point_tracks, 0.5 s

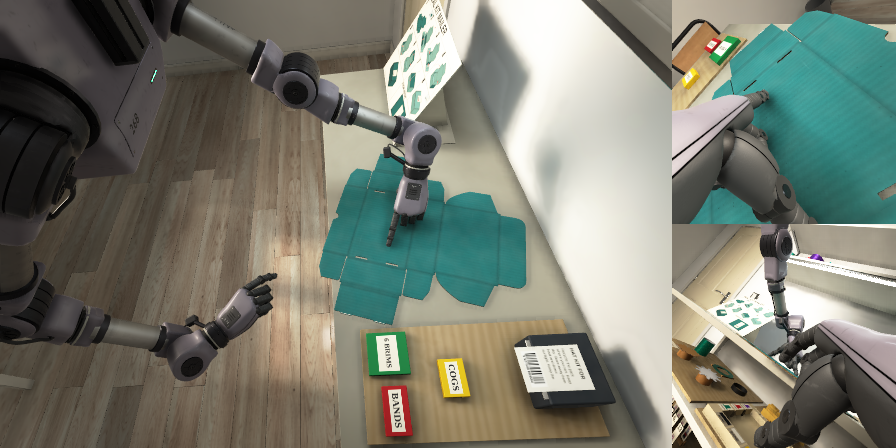R -167 171 830, 61 -12 79, 40 -81 -43, 52, tips 15 0 125, 25 92 126, 5 43 75, -11 40 66, -27 38 59. L 181 -21 916, 11 44 89, 27 -87 40, 96, tips 21 34 112, 31 -148 91, 5 -44 74, -11 -40 66, -27 -37 60. Base. Camera 1559, -8 -55 -83
0: (226.2, 307.0, 0.735)
1: (263.3, 302.1, 0.845)
2: (272.5, 281.2, 0.814)
3: (0.015, 0.000, 0.125)
4: (0.025, 0.092, 0.126)
5: (0.005, 0.043, 0.075)
6: (-0.011, 0.040, 0.066)
7: (-0.027, 0.038, 0.059)
10: (404.0, 192.7, 0.810)
11: (404.8, 197.7, 0.940)
12: (396.6, 234.2, 0.893)
13: (0.021, 0.034, 0.112)
14: (0.031, -0.148, 0.091)
15: (0.005, -0.044, 0.074)
16: (-0.011, -0.040, 0.066)
17: (-0.027, -0.037, 0.060)
base: (0.000, 0.000, 0.000)

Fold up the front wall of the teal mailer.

0: (239.2, 300.0, 0.788)
1: (276.1, 291.9, 0.892)
2: (282.5, 273.0, 0.853)
3: (0.015, 0.000, 0.124)
5: (0.005, 0.044, 0.074)
6: (-0.011, 0.040, 0.067)
10: (394.7, 195.1, 0.822)
11: (395.4, 199.2, 0.953)
12: (389.3, 235.8, 0.906)
13: (0.017, 0.026, 0.117)
14: (0.031, -0.144, 0.097)
